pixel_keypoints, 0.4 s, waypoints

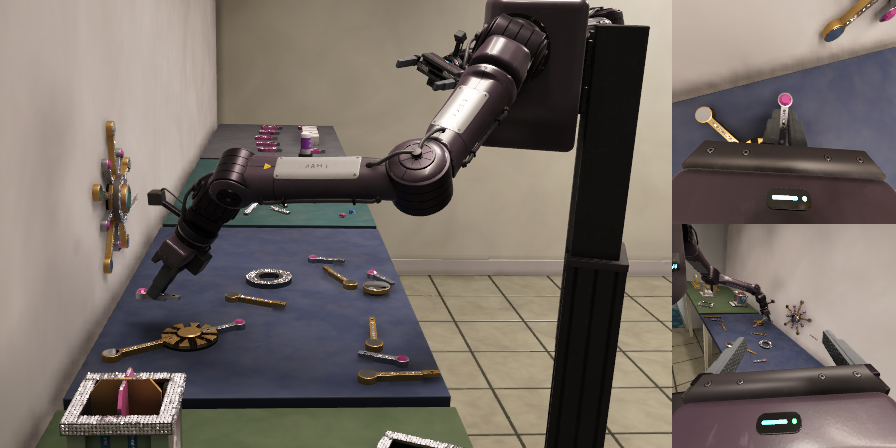R 204 -367 1875, -65 25 -71, -70 -55 45, 110. L -310 113 1322, -56 74 38, 29 -26 92, 10. Base. Camera 539, 3 -96 -27

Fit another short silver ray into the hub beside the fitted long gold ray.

R608269500 L353541478317621462314628467 B500500500
